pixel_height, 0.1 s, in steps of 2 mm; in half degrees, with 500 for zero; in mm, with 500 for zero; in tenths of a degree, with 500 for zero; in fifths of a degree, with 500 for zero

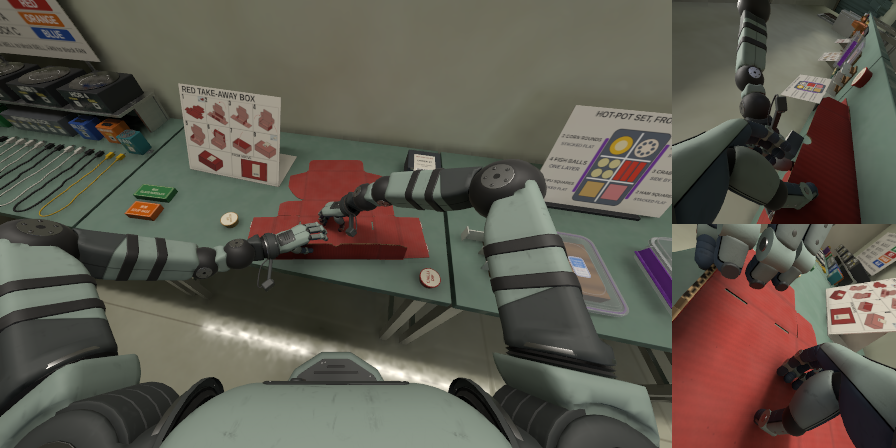R -12 597 427, 0 100 1, -89 -1 46, 44, tips 12 11 104, 17 67 105, 3 68 105, -10 68 102. L -52 533 322, 54 77 34, -72 63 -28, 45, tips 17 -10 105, 18 -67 105, 4 -68 105, -10 -68 102. Base. Head 0 54. Camera 1432, 0 81 59, 100 0 0

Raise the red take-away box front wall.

R332227413499500499512t501490500i501503500m500500500r500500500 L317235443495506504495t492495499i500500500m500500500r500500500 B500500500
